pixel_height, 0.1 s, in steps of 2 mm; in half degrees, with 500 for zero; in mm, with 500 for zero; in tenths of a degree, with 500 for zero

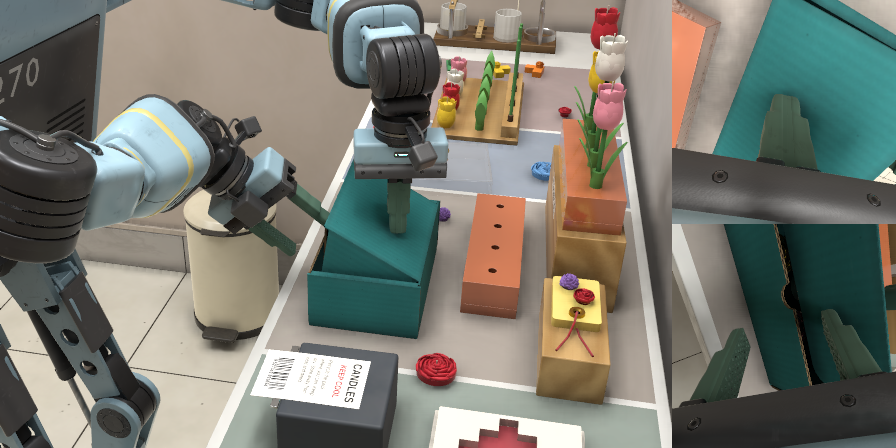R -40 609 1001, 70 71 11, 72 -68 -16, 61. L 78 577 977, 1 100 0, -100 1 -1, 0. Base. Camera 1547, 0 51 86, 100 0 0

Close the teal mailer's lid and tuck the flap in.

R305237465500500500501 L395224483500500500500
